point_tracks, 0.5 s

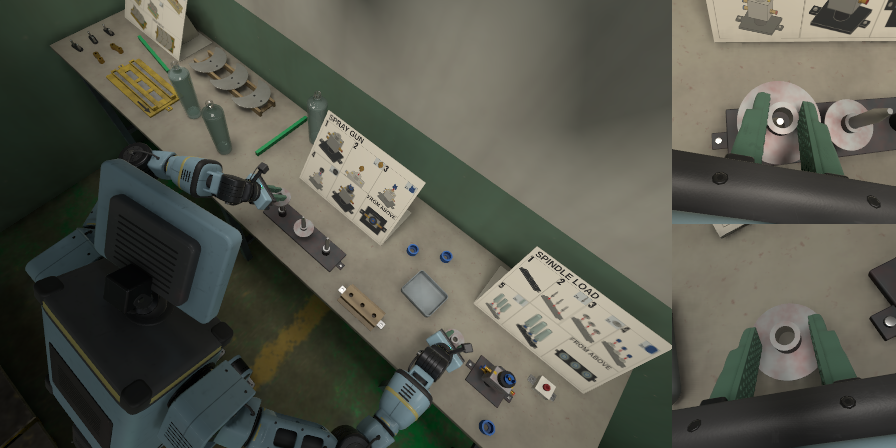R 386 376 1142, 59 -5 81, 53 78 -33, 40. L -188 -101 1185, 54 0 84, 52 78 -34, 24. Base. Camera 1190, 7 -43 -90
0: (441.5, 352.0, 1.045)
1: (448.3, 330.9, 1.152)
2: (460.1, 347.5, 1.132)
10: (252.8, 190.2, 1.084)
11: (282.2, 198.1, 1.177)
12: (276.0, 188.1, 1.192)
base: (0.000, 0.000, 0.000)

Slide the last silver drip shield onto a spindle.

0: (442.8, 351.3, 1.051)
1: (453.2, 335.8, 1.151)
2: (457.2, 341.4, 1.144)
10: (255.1, 198.1, 1.128)
11: (281.6, 202.4, 1.226)
12: (278.8, 198.0, 1.233)
